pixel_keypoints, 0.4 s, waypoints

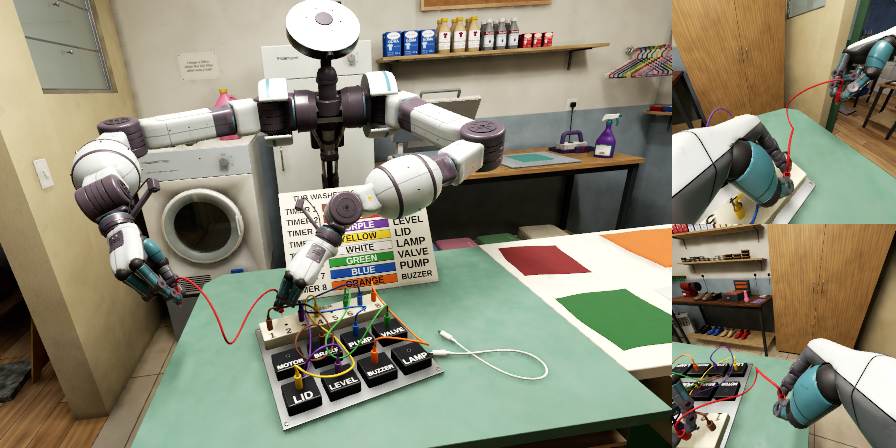R -324 138 729, 58 74 34, 10 35 -93, 0, tips 23 44 154, 26 71 155, 8 56 78. L -122 178 836, -46 80 38, 15 -35 92, 0, tips 21 -44 153, 26 -70 155, 9 -56 78. Base. Camera 536, -7 -93 -35

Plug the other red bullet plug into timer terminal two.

R292538500t505522492i502479492m500500500 L472563480450617486448625486t502481494i502521492m500500500 B500500500
